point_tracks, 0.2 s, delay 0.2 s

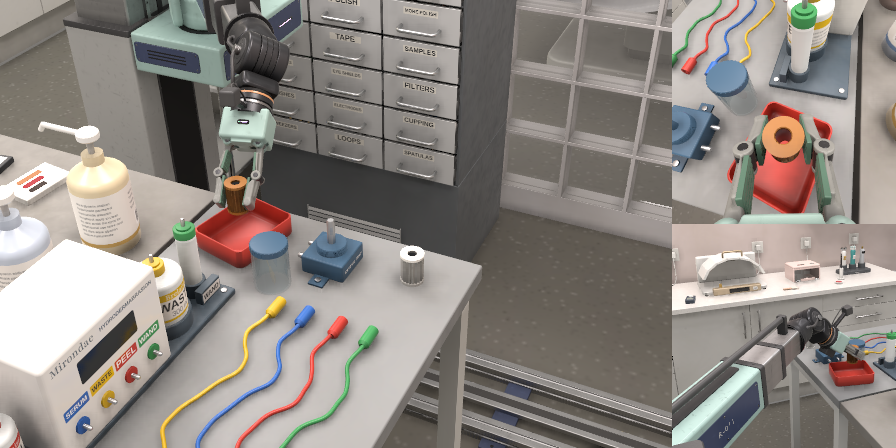R -149 -39 1303, -14 95 -27, -97 -9 20, 32. Camera 812, -4 -81 -59
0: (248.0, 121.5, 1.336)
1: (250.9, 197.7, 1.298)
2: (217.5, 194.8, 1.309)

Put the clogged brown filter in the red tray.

0: (252.0, 145.7, 1.361)
1: (244.9, 220.2, 1.326)
2: (232.2, 219.1, 1.330)
